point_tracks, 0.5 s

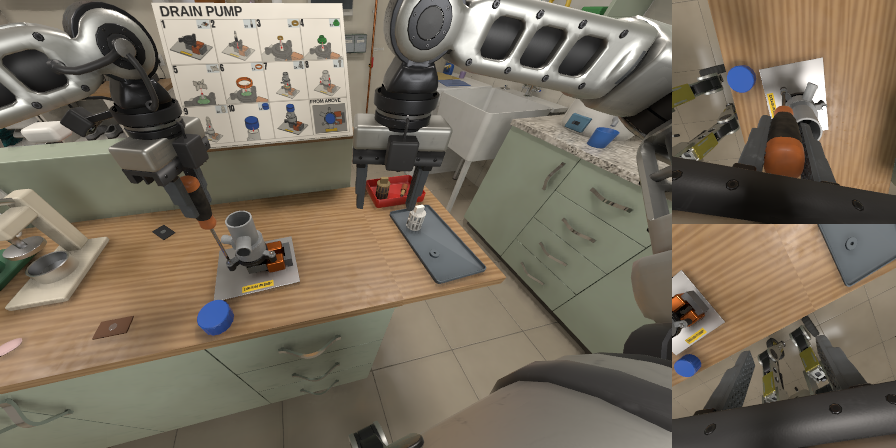R 78 -37 352, 0 72 69, 100 5 -5, 68. L -233 -35 374, -3 72 70, 13 -69 71, 29. Base. Head -20 44. Camera 469, 0 -72 -69
0: (400.0, 119.8, 0.268)
1: (356.6, 198.1, 0.354)
2: (412.8, 200.5, 0.349)
10: (157.8, 129.7, 0.290)
11: (203.6, 193.4, 0.391)
12: (186.7, 211.7, 0.356)
base: (0.000, 0.000, 0.000)
head: (-0.350, 0.766)

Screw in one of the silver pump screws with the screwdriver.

0: (400.0, 119.5, 0.268)
1: (356.5, 198.0, 0.353)
2: (412.8, 200.3, 0.349)
10: (158.7, 128.6, 0.292)
11: (192.1, 200.4, 0.376)
12: (199.9, 204.1, 0.369)
head: (-0.348, 0.766)
